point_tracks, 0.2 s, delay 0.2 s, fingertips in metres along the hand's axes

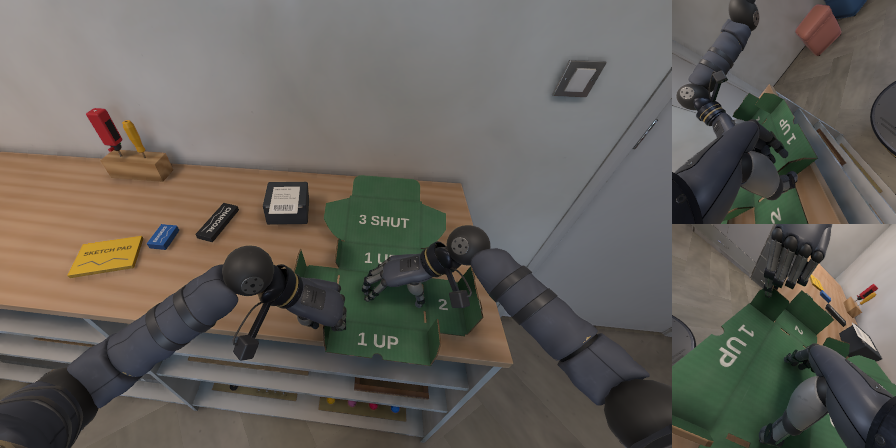R 130 171 688, -2 70 72, -99 -13 10, 96, tips 15 -11 122, 21 104 125, 4 107 125, -13 107 121, -28 104 102. L -21 198 589, 3 55 84, -99 -10 10, 12, tips 15 -28 124, 15 -66 125, 7 -44 74, -10 -41 66, -22 -39 59. Base. Camera 621, 0 -71 -70
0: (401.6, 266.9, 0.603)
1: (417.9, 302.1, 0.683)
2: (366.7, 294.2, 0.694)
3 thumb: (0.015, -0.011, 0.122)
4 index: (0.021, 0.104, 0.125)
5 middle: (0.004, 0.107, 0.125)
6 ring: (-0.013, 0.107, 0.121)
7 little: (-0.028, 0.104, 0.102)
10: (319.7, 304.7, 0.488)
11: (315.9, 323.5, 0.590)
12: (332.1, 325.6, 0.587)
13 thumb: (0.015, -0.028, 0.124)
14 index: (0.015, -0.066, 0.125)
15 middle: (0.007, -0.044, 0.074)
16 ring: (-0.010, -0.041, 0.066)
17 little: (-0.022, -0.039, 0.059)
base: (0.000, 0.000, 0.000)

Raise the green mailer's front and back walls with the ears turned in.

0: (400.4, 270.6, 0.611)
1: (415.3, 305.2, 0.690)
2: (368.8, 298.5, 0.701)
3 thumb: (0.015, -0.008, 0.123)
4 index: (0.021, 0.106, 0.125)
5 middle: (0.004, 0.105, 0.126)
7 little: (-0.028, 0.104, 0.103)
10: (320.1, 308.1, 0.496)
11: (318.3, 326.5, 0.597)
12: (330.1, 328.0, 0.595)
13 thumb: (0.014, -0.033, 0.124)
14 index: (0.016, -0.060, 0.125)
16 ring: (-0.010, -0.041, 0.065)
17 little: (-0.021, -0.039, 0.059)
